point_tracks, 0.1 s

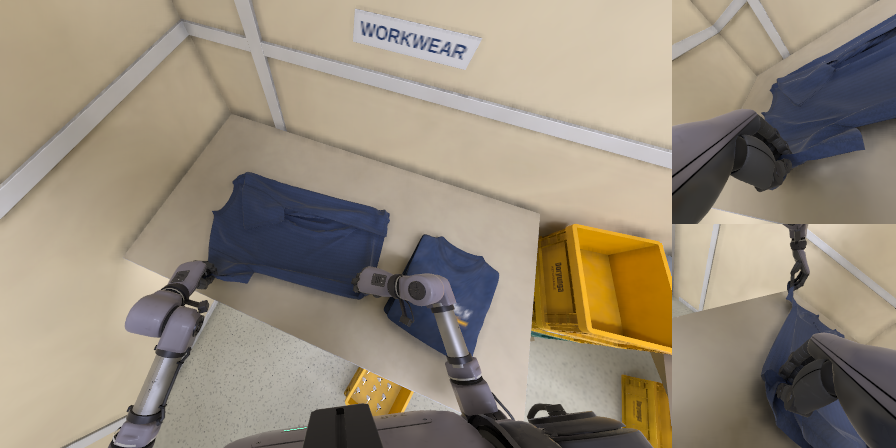R 89 213 726, -12 38 92, -95 -32 1, 0, tips 16 47 120, 22 61 125, 5 60 126, -11 55 122, -30 55 109. L -388 168 699, 0 36 93, 10 93 -36, 0, tips 16 -48 120, 22 -61 126, 5 -59 125, -11 -53 122, -30 -54 109. Base. Camera 802, 0 -36 -93
0: (372.7, 284.2, 0.616)
1: (365.5, 289.8, 0.726)
2: (359.6, 287.8, 0.726)
3: (0.016, 0.047, 0.120)
4: (0.022, 0.061, 0.125)
5: (0.005, 0.060, 0.126)
6: (-0.011, 0.055, 0.122)
7: (-0.030, 0.055, 0.109)
10: (187.3, 270.7, 0.587)
11: (210.5, 280.2, 0.696)
12: (211.1, 273.7, 0.703)
13: (0.016, -0.048, 0.120)
14: (0.022, -0.061, 0.126)
15: (0.005, -0.059, 0.125)
16: (-0.011, -0.053, 0.122)
17: (-0.030, -0.054, 0.109)
base: (0.000, 0.000, 0.000)

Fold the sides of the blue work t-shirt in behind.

0: (373.7, 281.7, 0.614)
1: (366.2, 288.3, 0.723)
2: (360.4, 286.3, 0.723)
3: (0.021, 0.077, 0.101)
4: (0.020, 0.036, 0.114)
5: (0.005, 0.046, 0.119)
6: (-0.012, 0.055, 0.121)
10: (187.1, 262.6, 0.578)
11: (210.4, 273.9, 0.686)
12: (211.4, 267.4, 0.693)
13: (0.021, -0.078, 0.101)
14: (0.020, -0.035, 0.115)
15: (0.005, -0.047, 0.120)
